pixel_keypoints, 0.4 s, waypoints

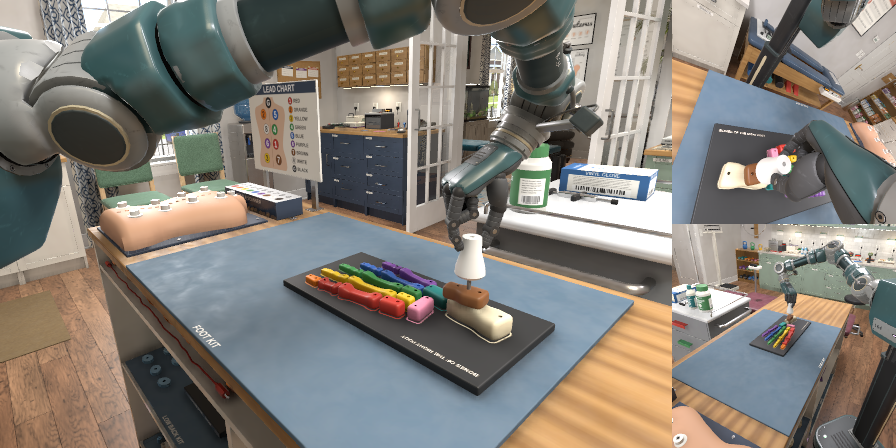R 194 24 593, 3 95 31, -98 9 -17, 13, tips 15 27 124, 15 65 125, 7 45 62, -10 42 56, -22 42 51. Base. Camera 362, -4 -95 -30

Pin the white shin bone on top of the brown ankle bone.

R638399502639523500625525504t501512497i501488497m500500500r500499500l500500500 B500500500
